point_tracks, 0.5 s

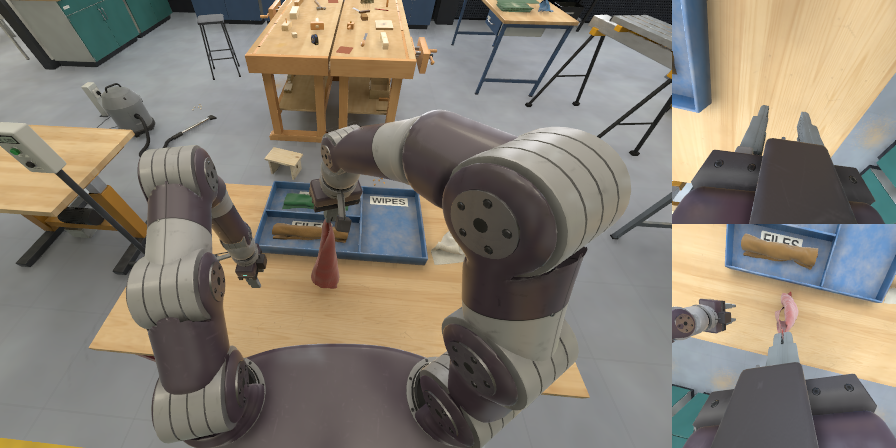R -14 -22 617, -13 43 90, 95 -21 24, 2. L -247 166 829, 0 61 79, 0 79 -61, 43. Base. Head 0 52. Camera 1689, 0 -61 -79
0: (335.9, 185.2, 0.509)
1: (324.6, 214.6, 0.614)
2: (333.5, 212.8, 0.619)
10: (246.1, 256.2, 0.735)
11: (254.4, 285.3, 0.810)
12: (258.1, 267.0, 0.849)
base: (0.000, 0.000, 0.000)
head: (-0.001, 0.909)

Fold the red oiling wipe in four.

0: (335.8, 185.2, 0.509)
1: (325.0, 214.6, 0.614)
2: (333.2, 212.8, 0.619)
10: (246.0, 256.3, 0.735)
11: (254.4, 285.3, 0.810)
12: (258.1, 267.0, 0.849)
base: (-0.053, -0.108, -0.068)
